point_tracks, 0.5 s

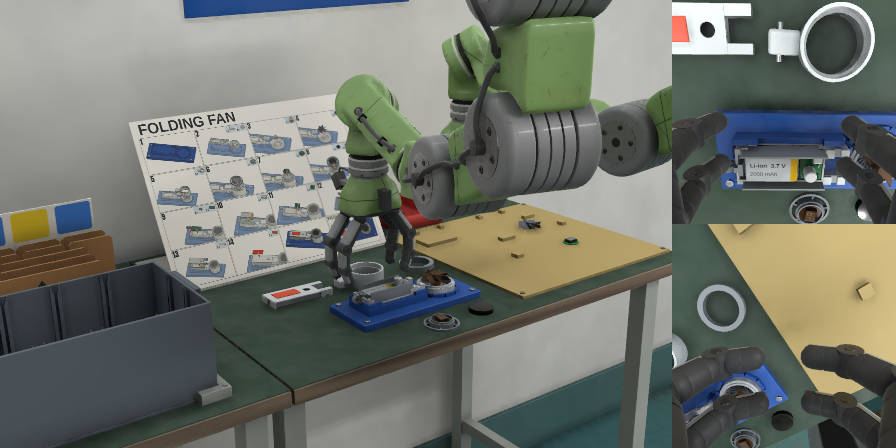R 217 -27 1461, 2 95 31, 100 -4 4, 23, tips 18 -20 131, 18 19 131, -18 20 131, -18 -19 130. L 54 66 1361, 3 94 33, 84 -20 50, 84, tips 18 50 146, 18 -50 146, -18 -51 147, -18 51 146. Base. Camera 1327, -3 -95 -31
0: (467.2, 136.1, 1.424)
1: (452.7, 207.4, 1.460)
2: (478.4, 206.4, 1.462)
3: (0.018, -0.020, 0.131)
4: (0.018, 0.019, 0.131)
5: (-0.018, 0.020, 0.131)
6: (-0.018, -0.019, 0.130)
10: (368.0, 191.6, 1.322)
11: (396.7, 258.1, 1.387)
12: (341.5, 273.4, 1.335)
13: (0.018, 0.050, 0.146)
14: (0.018, -0.050, 0.146)
15: (-0.018, -0.051, 0.147)
16: (-0.018, 0.051, 0.146)
base: (0.000, 0.000, 0.000)

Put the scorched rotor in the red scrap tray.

0: (467.6, 135.9, 1.423)
1: (453.1, 207.2, 1.459)
2: (478.9, 206.2, 1.461)
4: (0.018, 0.020, 0.130)
5: (-0.018, 0.020, 0.130)
10: (423.8, 190.4, 1.208)
11: (426.8, 243.3, 1.314)
12: (369.3, 258.0, 1.261)
15: (-0.018, -0.052, 0.147)
16: (-0.018, 0.050, 0.146)
